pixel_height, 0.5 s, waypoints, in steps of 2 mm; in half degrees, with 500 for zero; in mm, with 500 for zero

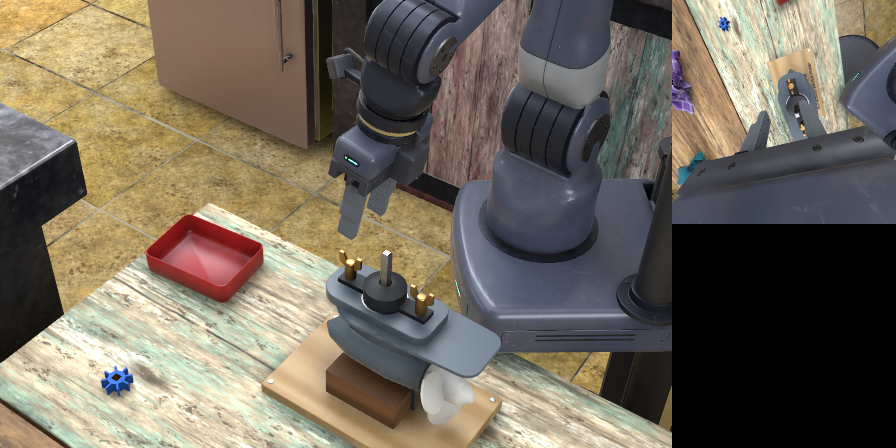R 29 688 817, -18 98 5, 59 7 80, 44. Camera 1790, 0 65 76, 100 0 0

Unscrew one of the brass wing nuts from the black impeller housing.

R351209546493514479500
